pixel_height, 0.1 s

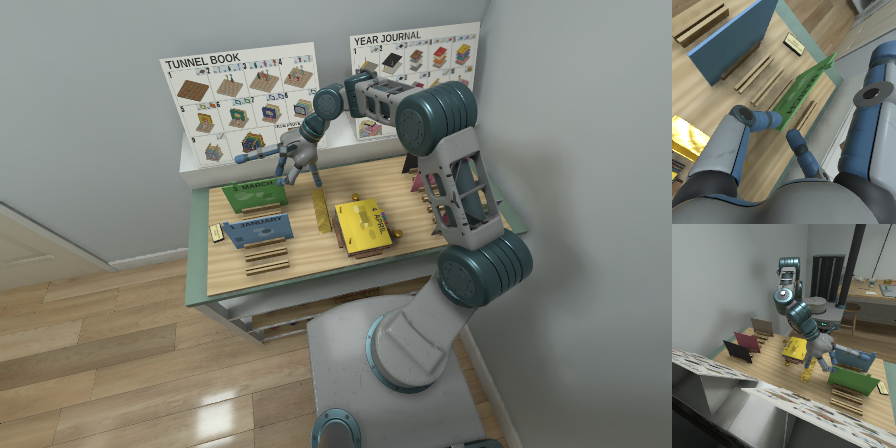R -159 589 528, -57 81 -13, -22 1 97, 16, tips 0 -18 157, 124 0 138, 0 18 157, -124 0 138. Base. Head -10 58. Camera 738, 0 85 53, 100 0 0

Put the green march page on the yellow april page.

R279177142500501500499t500500500i500500500m500500500r500500500
